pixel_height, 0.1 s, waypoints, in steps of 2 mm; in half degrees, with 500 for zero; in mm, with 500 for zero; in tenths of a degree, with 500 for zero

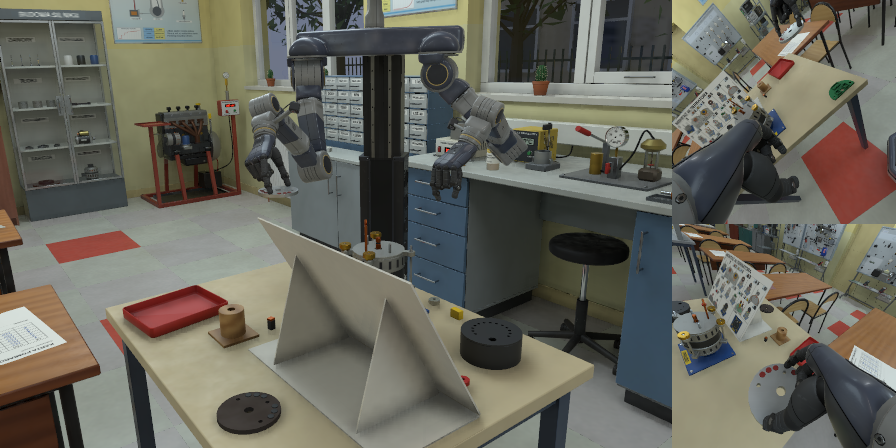R -157 297 1393, 35 92 -16, -40 0 -91, 54, tips 15 1 125, 16 93 126, 7 45 63, -10 43 56, -22 41 51. L 278 338 1409, 0 100 0, 88 0 48, 23, tips 15 -21 125, 15 -73 125, 7 -44 74, -10 -40 66, -22 -39 59. Base. Camera 1360, -1 28 96, 100 3 0

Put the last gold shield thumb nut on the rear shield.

R277184532500500500485t501527499i501472499m500500501r501500501l500500500 L445194511500500500501t501501499i500499500m500500499r500500500l500500500 B504553441
